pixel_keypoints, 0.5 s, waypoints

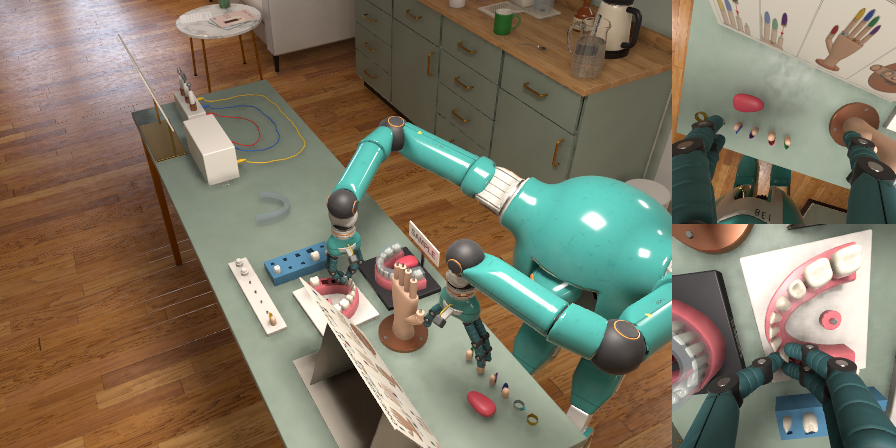R 23 134 1652, 3 77 64, -93 25 -26, 0, tips 0 -9 145, 12 8 146, -12 5 146. L 254 246 1344, 4 77 63, -70 -43 57, 126, tips 0 75 145, 12 -74 147, -12 -74 147. Base. Camera 2039, -4 -77 -63

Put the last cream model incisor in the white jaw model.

R506522499511573499504576499t500500500i500500500m500501500 L622612500 B500500500
